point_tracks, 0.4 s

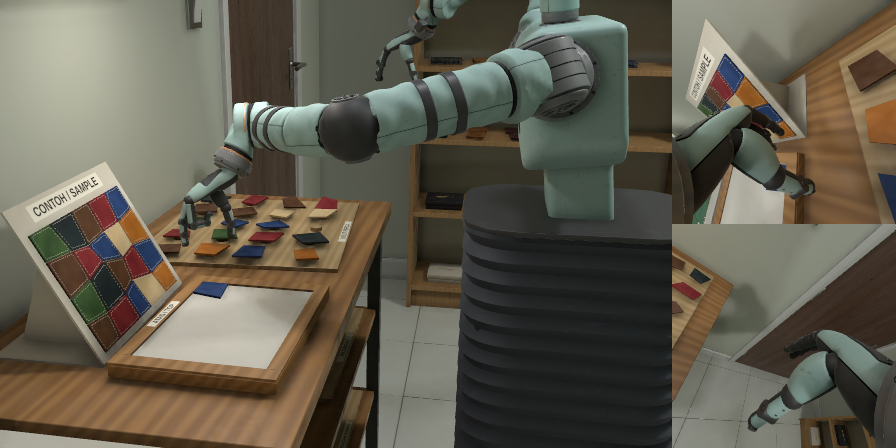R 140 -337 1758, 0 95 30, -81 -18 56, 81, tips 13 -10 103, 18 89 104, 3 90 105. L -215 21 1278, 9 98 17, 88 -16 45, 46, tips 13 1 104, 12 -79 105, 5 -36 62. Base. Camera 486, 0 -95 -30
0: (397.2, 23.7, 1.722)
1: (414.6, 78.9, 1.730)
2: (377.6, 75.8, 1.786)
3: (0.013, -0.010, 0.103)
4: (0.018, 0.089, 0.104)
5: (0.003, 0.090, 0.105)
10: (198.5, 164.2, 1.257)
11: (225.5, 232.0, 1.293)
12: (187.9, 238.5, 1.263)
13: (0.013, 0.001, 0.104)
14: (0.012, -0.079, 0.105)
15: (0.005, -0.036, 0.062)
base: (0.000, 0.000, 0.000)

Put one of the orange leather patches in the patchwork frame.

0: (397.1, 23.7, 1.722)
1: (414.5, 78.9, 1.729)
2: (377.5, 75.8, 1.786)
10: (202.5, 161.5, 1.310)
11: (224.6, 228.7, 1.341)
12: (187.2, 228.5, 1.343)
15: (0.005, -0.037, 0.062)
